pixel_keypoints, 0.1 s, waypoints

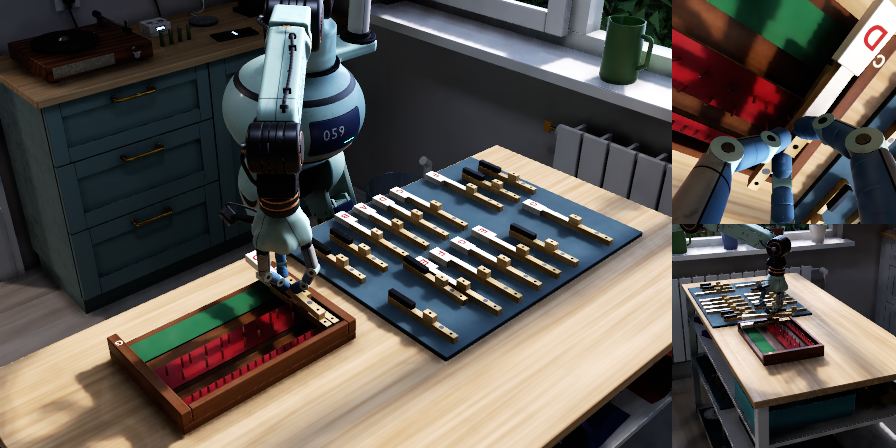R -81 94 1278, 2 80 60, 75 -41 52, 10, tips 0 -2 145, 17 8 146, -16 7 146. Base. Camera 837, -1 -85 -52

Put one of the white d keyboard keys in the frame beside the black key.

R444496501444590502454582498t500503498i491498496m508499497 B500500500
